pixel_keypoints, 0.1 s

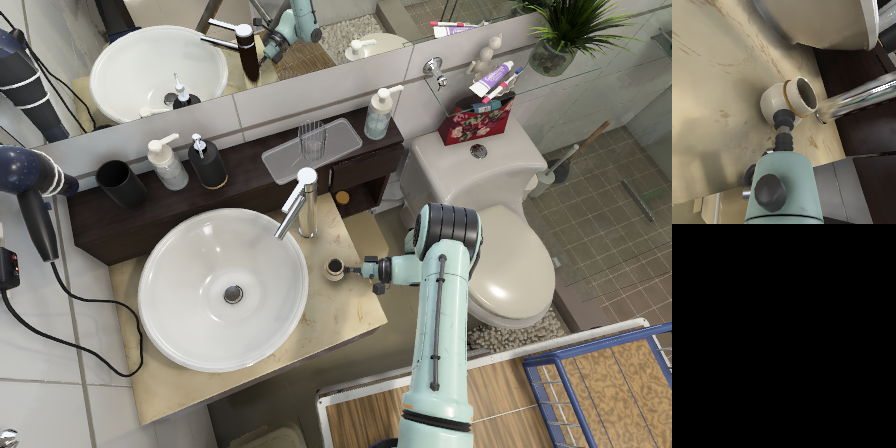R 22 125 1088, -97 2 24, -16 -79 -59, 0. Camera 1070, 5 -40 -92

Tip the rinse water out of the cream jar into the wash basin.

R550567500507571500505563500
